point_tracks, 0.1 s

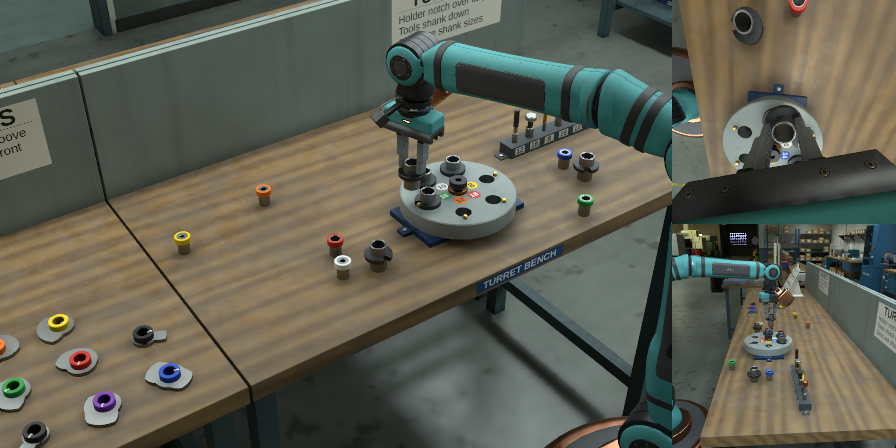R 149 -117 1784, 3 81 58, -78 -35 52, 31. Base. Camera 1102, -3 -81 -59
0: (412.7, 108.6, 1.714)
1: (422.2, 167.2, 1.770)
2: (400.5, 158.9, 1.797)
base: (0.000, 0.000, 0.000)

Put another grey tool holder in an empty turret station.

0: (443.9, 96.5, 1.734)
1: (451.1, 153.2, 1.795)
2: (432.2, 148.0, 1.813)
